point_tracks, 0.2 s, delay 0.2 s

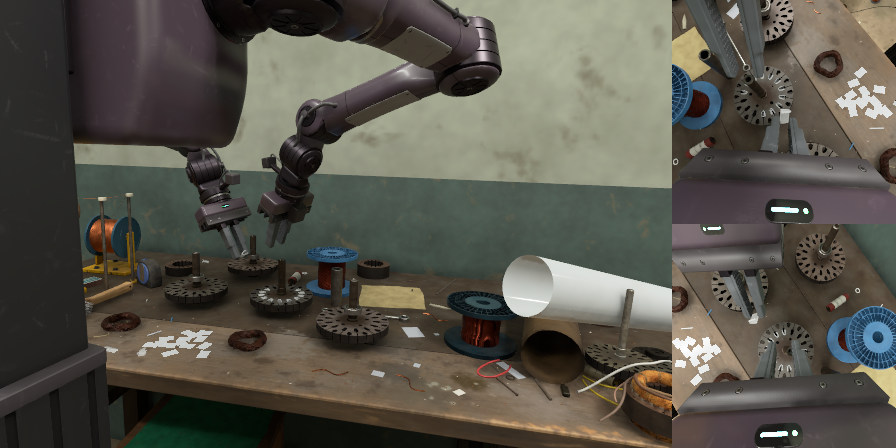R -133 33 929, -31 80 52, 65 -22 73, 21. L -217 65 949, 42 90 -12, -70 24 -67, 12. Base. Camera 1123, 3 -98 -17
0: (288.6, 192.8, 0.866)
1: (267.6, 240.6, 0.914)
2: (281.7, 235.9, 0.944)
10: (218.2, 203.9, 0.963)
11: (232.5, 253.8, 0.938)
12: (244.8, 249.7, 0.960)
base: (0.000, 0.000, 0.000)

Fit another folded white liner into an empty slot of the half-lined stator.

0: (274.2, 218.2, 0.819)
1: (245.0, 250.7, 0.890)
2: (259.2, 242.4, 0.919)
10: (218.5, 205.8, 0.960)
11: (233.5, 255.5, 0.935)
12: (245.4, 251.4, 0.955)
